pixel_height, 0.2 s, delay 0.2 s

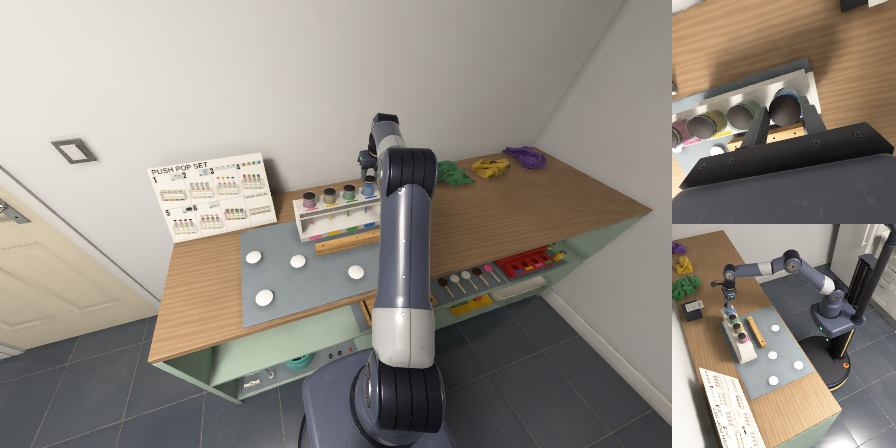R 129 509 749, -8 97 25, 95 0 30, 44. Base. Head -17 46. Camera 744, 0 72 70, 100 0 0

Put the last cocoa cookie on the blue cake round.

R368177227501500500498 B500500500
